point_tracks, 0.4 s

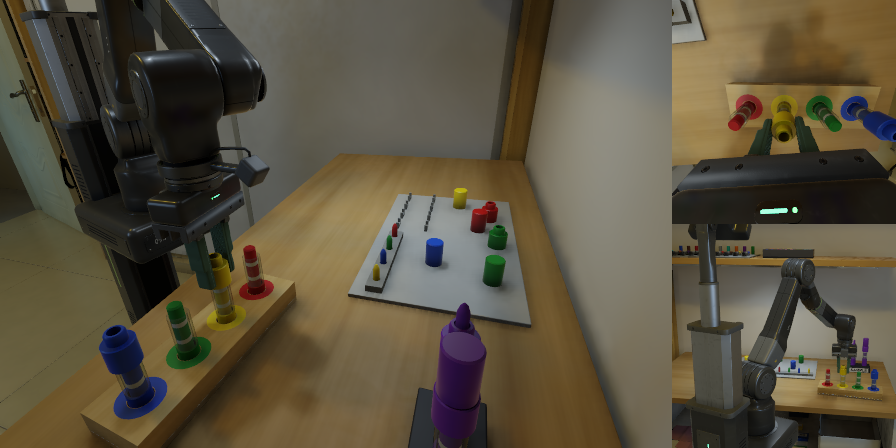R -157 61 477, 5 90 44, -33 43 -84, 31. Base. Camera 370, -5 -90 -44
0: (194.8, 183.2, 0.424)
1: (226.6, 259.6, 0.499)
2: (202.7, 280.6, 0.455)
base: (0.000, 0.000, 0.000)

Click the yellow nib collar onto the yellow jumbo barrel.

0: (195.8, 187.3, 0.427)
1: (225.0, 264.8, 0.496)
2: (206.4, 281.4, 0.463)
